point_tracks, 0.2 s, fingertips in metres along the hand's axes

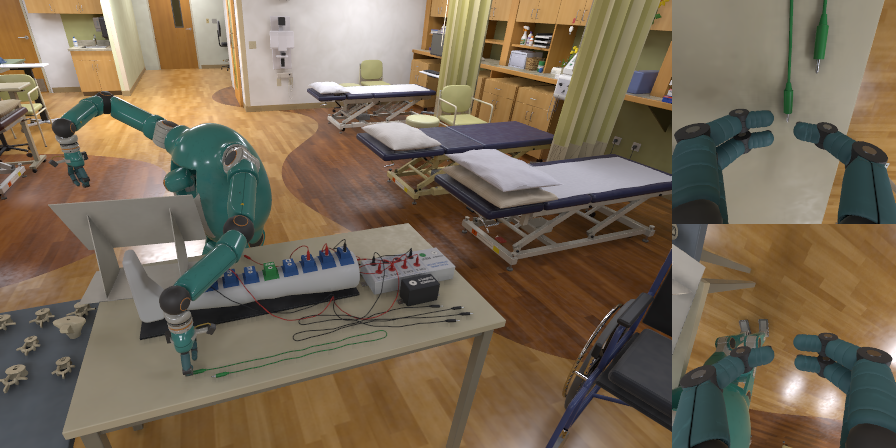R -1010 -151 1563, 0 87 49, -78 -30 54, 19, tips 0 -18 130, 12 17 131, -12 18 130. L -403 392 1084, -2 87 50, 27 48 -83, 19, tips 0 18 129, 12 -18 131, -12 -17 131. Base. Camera 912, 2 -87 -49
0: (72.8, 156.6, 1.505)
1: (84.6, 186.5, 1.552)
2: (80.5, 184.1, 1.573)
3 thumb: (0.000, -0.018, 0.130)
4 index: (0.012, 0.017, 0.131)
5 middle: (-0.012, 0.018, 0.130)
10: (182.1, 332.7, 1.024)
11: (189.3, 369.8, 1.068)
12: (189.8, 358.9, 1.100)
13 thumb: (0.000, 0.018, 0.129)
14 index: (0.012, -0.018, 0.131)
15 middle: (-0.012, -0.017, 0.131)
base: (0.000, 0.000, 0.000)

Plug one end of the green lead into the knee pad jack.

0: (72.8, 156.6, 1.504)
1: (84.7, 186.5, 1.552)
2: (80.5, 184.0, 1.573)
3 thumb: (0.000, -0.019, 0.130)
10: (188.7, 336.9, 1.036)
11: (195.9, 373.5, 1.079)
12: (195.9, 362.8, 1.111)
15 middle: (-0.012, -0.018, 0.131)
